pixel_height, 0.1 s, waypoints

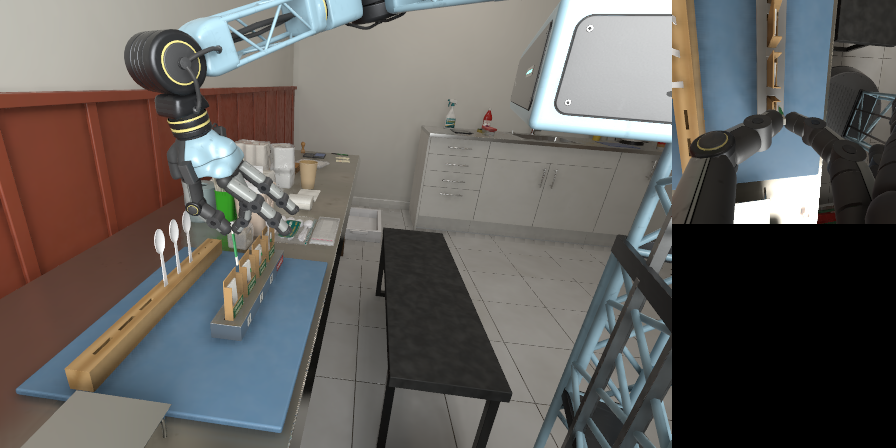R -178 255 604, 21 95 24, 97 -19 -13, 0, tips 0 -13 176, 30 113 167, 0 10 178, -30 110 168. Base. Camera 482, 2 37 93, 100 -7 0

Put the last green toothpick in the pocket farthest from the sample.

R229222227500500500500t500504499i500500500m500495498r500500500 B501500500
